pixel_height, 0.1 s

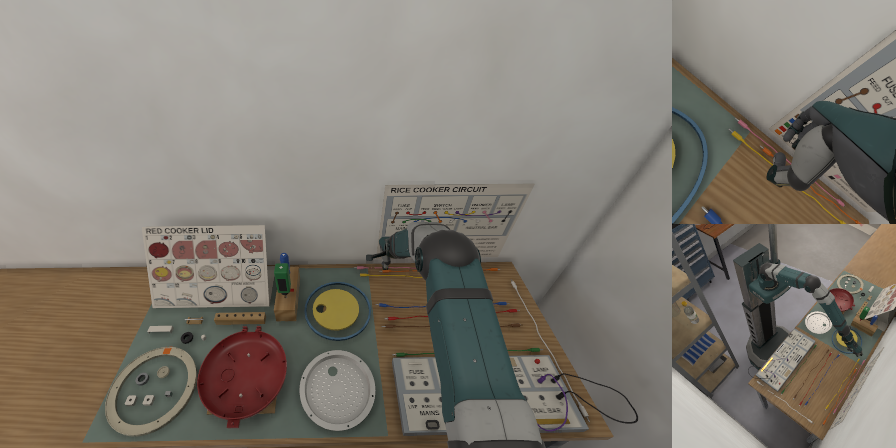R 167 826 732, 0 100 3, 0 -3 100, 12, tips 17 28 106, 18 66 108, 7 43 74. Base. Camera 977, 0 66 75, 100 0 0

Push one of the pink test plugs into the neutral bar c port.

R374255141498507508500t500500500i500500500m500500500 B500500500
